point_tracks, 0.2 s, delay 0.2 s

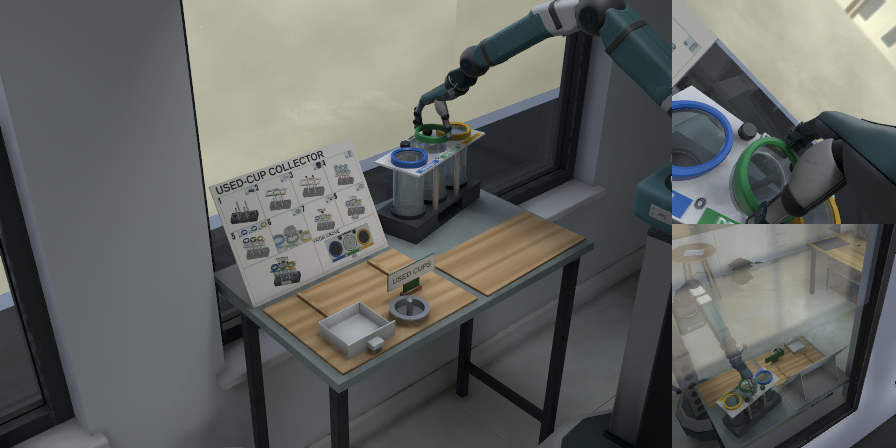R 256 -250 2068, 3 87 50, -68 -35 64, 90, tips 15 -7 124, 21 98 125, 4 98 125. Base. Camera 1077, -3 -87 -50
0: (433.2, 85.1, 2.009)
1: (447.7, 134.1, 2.033)
2: (416.1, 123.0, 2.104)
3: (0.015, -0.007, 0.124)
4: (0.021, 0.098, 0.125)
5: (0.004, 0.098, 0.125)
base: (0.000, 0.000, 0.000)

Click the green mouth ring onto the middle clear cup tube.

0: (433.0, 88.8, 2.014)
1: (445.0, 136.9, 2.044)
2: (417.8, 126.9, 2.105)
3: (0.016, 0.010, 0.127)
4: (0.021, 0.087, 0.127)
5: (0.004, 0.093, 0.125)
